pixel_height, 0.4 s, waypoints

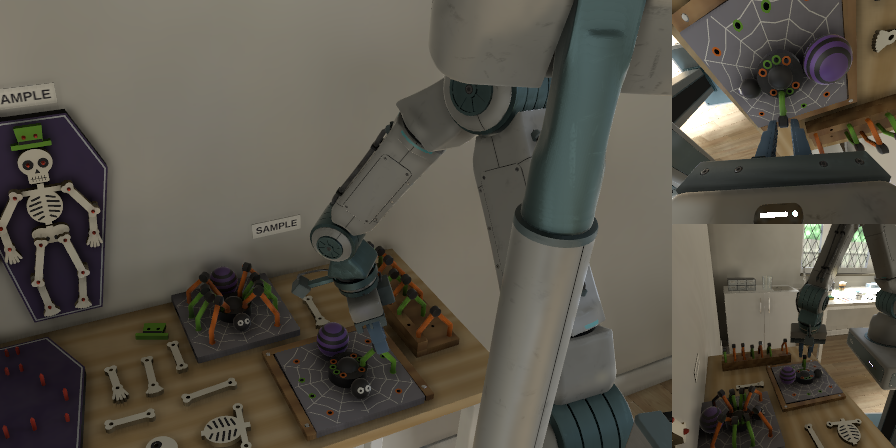R 88 761 880, 32 95 3, -11 0 99, 19. Base. Camera 846, 1 52 85, 100 -2 0

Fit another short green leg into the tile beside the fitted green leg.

R392298136497490510500 B500500500
